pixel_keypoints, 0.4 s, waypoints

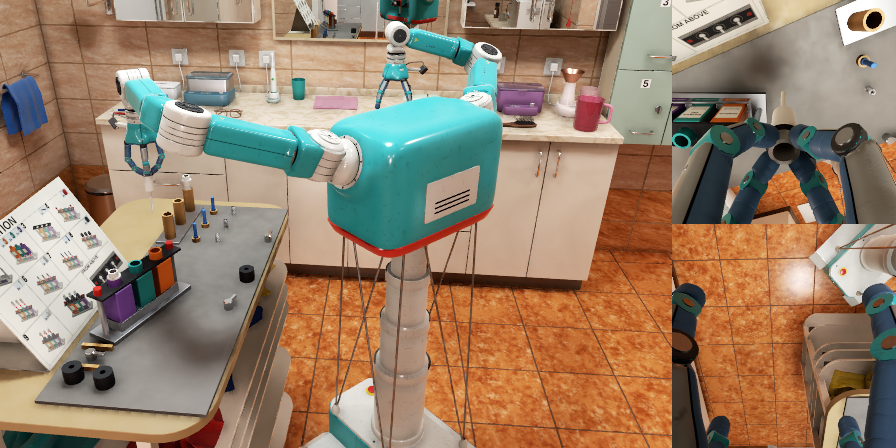R 189 -398 1932, 0 89 46, -78 29 -56, 126, tips 0 -73 123, 72 0 123, 0 72 123, -72 0 123. L -470 -136 1478, -1 89 46, -30 -44 84, 14, tips 0 14 122, 14 0 122, 0 -14 122, -14 0 123. Base. Camera 868, 0 -88 -47

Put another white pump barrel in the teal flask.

Ri500500500r500500500 L286370403294443403295448409t500481488i473500482m500525482r528500481 B500500500
